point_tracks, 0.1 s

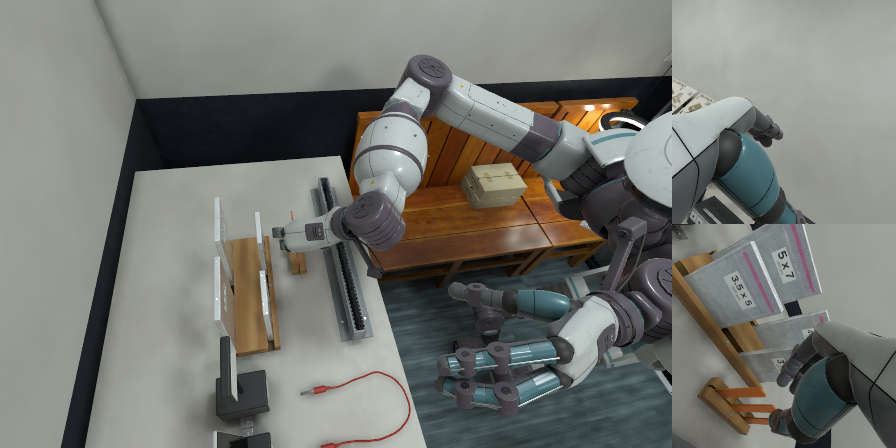R -78 29 829, -17 0 99, -98 10 -17, 32, tips 21 32 153, 30 84 154, 6 84 155. L 142 119 410, -93 -2 38, 35 -40 85, 119, tips 21 14 152, 30 -130 154, 6 -130 154. Base. Camera 848, 8 -60 -80
0: (306.6, 237.0, 0.710)
1: (312.8, 234.0, 0.833)
2: (290.7, 236.4, 0.824)
3: (0.021, 0.032, 0.153)
4: (0.030, 0.084, 0.154)
5: (0.006, 0.084, 0.155)
10: (580.4, 339.8, 0.365)
11: (460.6, 291.4, 0.469)
12: (453.8, 370.6, 0.352)
13: (0.021, 0.014, 0.152)
14: (0.030, -0.130, 0.154)
15: (0.006, -0.130, 0.154)
base: (0.000, 0.000, 0.000)

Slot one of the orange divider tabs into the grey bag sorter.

0: (302.8, 240.1, 0.723)
1: (309.1, 236.8, 0.846)
2: (287.3, 239.2, 0.836)
3: (0.022, 0.032, 0.153)
4: (0.030, 0.084, 0.155)
10: (581.0, 340.0, 0.365)
11: (461.1, 291.5, 0.469)
12: (454.4, 370.8, 0.352)
